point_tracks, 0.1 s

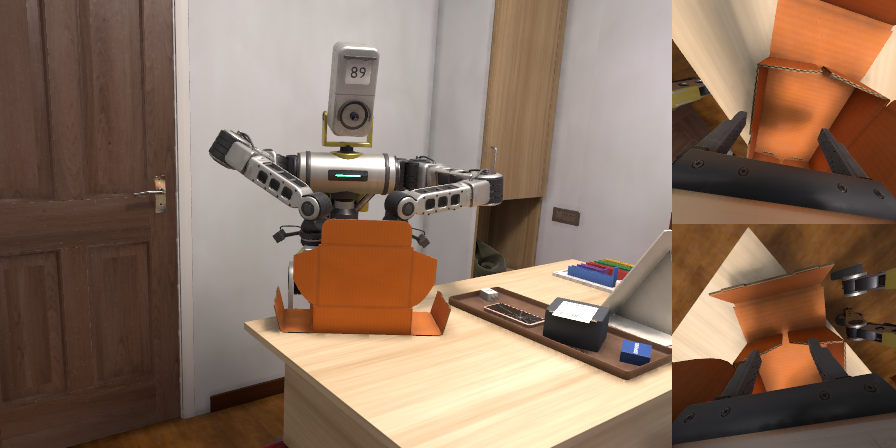R -55 163 1336, -3 98 21, -4 -21 98, 66. L 106 154 1374, -23 95 19, 5 21 -98, 99. Base. Camera 507, 4 -98 -20
0: (313.1, 242.6, 1.311)
1: (311.9, 297.4, 1.294)
2: (311.9, 285.6, 1.378)
10: (390.2, 239.4, 1.352)
11: (381.1, 293.7, 1.316)
12: (375.0, 278.3, 1.433)
base: (0.000, 0.000, 0.000)

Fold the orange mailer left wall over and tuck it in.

0: (312.9, 247.7, 1.313)
1: (311.7, 302.5, 1.297)
2: (311.6, 289.7, 1.382)
10: (405.4, 228.9, 1.347)
11: (394.3, 282.7, 1.307)
12: (392.6, 269.4, 1.430)
